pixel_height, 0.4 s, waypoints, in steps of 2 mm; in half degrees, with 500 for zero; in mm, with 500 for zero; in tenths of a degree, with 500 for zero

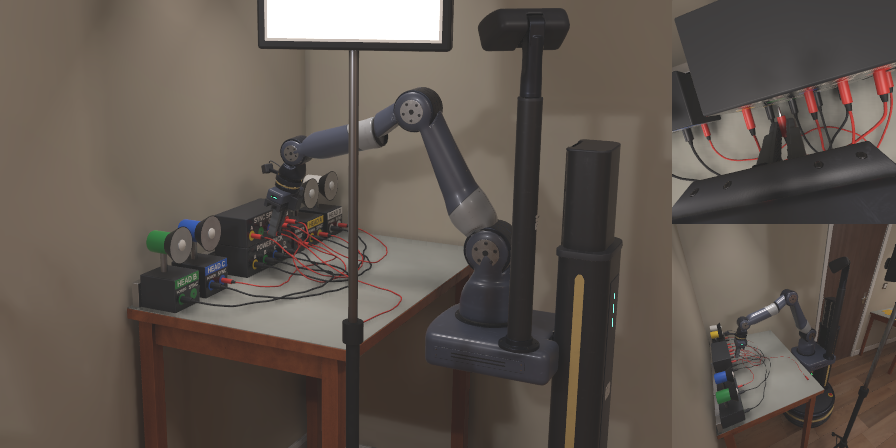R -158 646 2476, -28 95 14, 45 0 89, 10. Base. Camera 1563, 0 25 97, 100 0 0

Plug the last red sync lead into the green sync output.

R270229458500502501490 B500500500
